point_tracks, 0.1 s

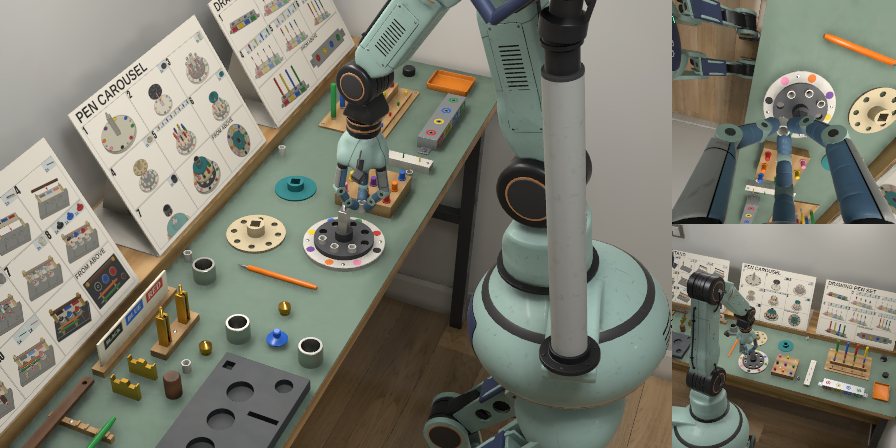R 46 -42 1786, -1 79 61, -80 -37 47, 10, tips 0 -14 146, 11 6 146, -10 6 146. Base. Camera 1187, 0 -79 -61
0: (362.3, 143.8, 1.712)
1: (367.3, 202.7, 1.779)
2: (354.0, 196.8, 1.793)
3: (0.000, -0.014, 0.146)
4: (0.011, 0.006, 0.146)
5: (-0.010, 0.006, 0.146)
base: (0.000, 0.000, 0.000)

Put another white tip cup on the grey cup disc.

0: (365.3, 161.6, 1.747)
1: (368.4, 217.4, 1.817)
2: (359.5, 213.4, 1.826)
3: (0.000, -0.007, 0.142)
4: (0.002, 0.000, 0.140)
5: (0.000, 0.000, 0.140)
